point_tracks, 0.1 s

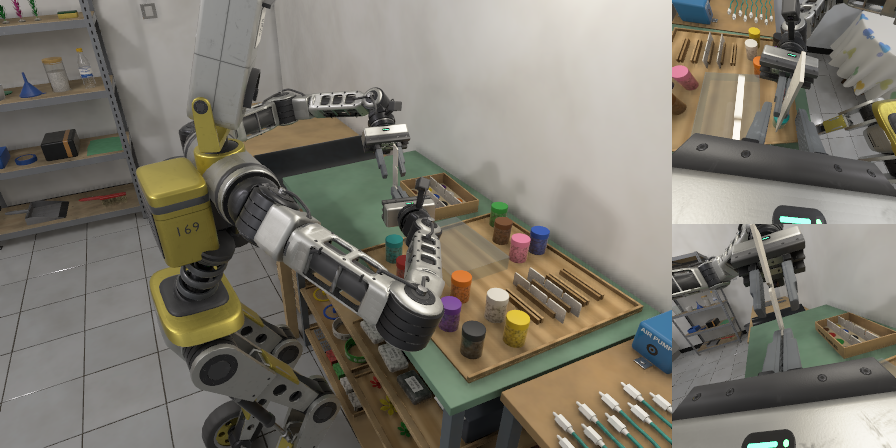R 147 -77 1144, -16 -50 85, 99 -12 11, 2. L 140 -127 1147, 16 91 -39, -98 13 -12, 34. Base. Camera 705, -5 -86 -51
0: (410.1, 215.0, 1.041)
1: (391.2, 191.6, 1.142)
2: (400.0, 190.6, 1.145)
10: (382.5, 129.8, 1.193)
11: (381.7, 172.0, 1.143)
12: (403.4, 169.4, 1.150)
base: (0.000, 0.000, 0.000)

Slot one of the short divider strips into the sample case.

0: (410.2, 215.0, 1.041)
1: (391.7, 191.5, 1.142)
2: (399.7, 190.5, 1.144)
10: (382.5, 129.8, 1.194)
11: (388.5, 171.2, 1.146)
12: (396.6, 170.2, 1.148)
